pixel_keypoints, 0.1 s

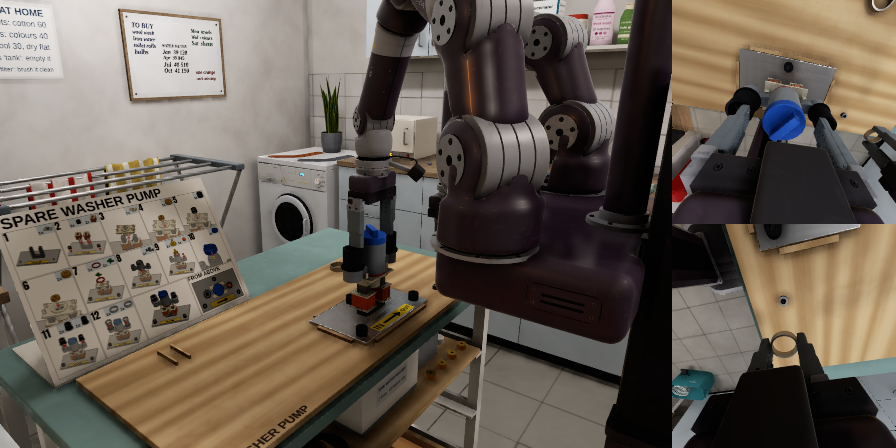R 263 56 1120, 1 96 28, -78 -17 61, 37. L 71 20 957, 1 96 29, 63 -23 74, 94. Base. Camera 482, -1 -96 -29

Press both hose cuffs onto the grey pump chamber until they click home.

R614459500620537504603532497 L536428501551505502517528498 B500500500
